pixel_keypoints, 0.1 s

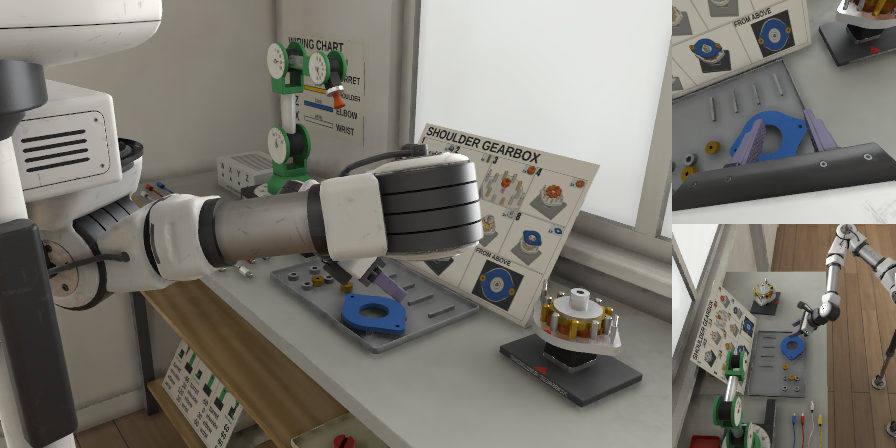R 85 101 1001, 64 56 53, 43 31 -85, 54. Base. Camera 538, 0 -93 -36

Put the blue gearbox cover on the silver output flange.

R480531537512573539536596545 B500500500
